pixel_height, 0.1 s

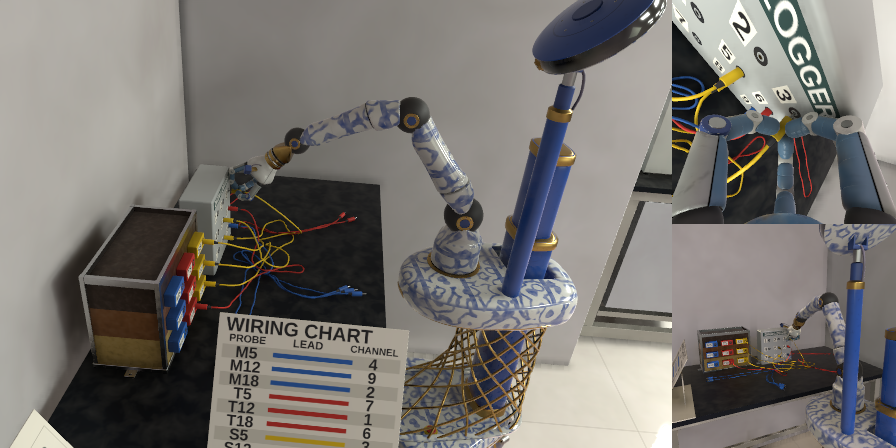R -237 821 1563, -70 71 4, -31 -36 88, 9, tips 0 -14 132, 9 5 130, -10 8 132. Base. Camera 990, 4 50 86, 100 -7 0

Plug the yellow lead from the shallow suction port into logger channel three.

R234190170501500506491t500509494i493497495m512491490 B500500500
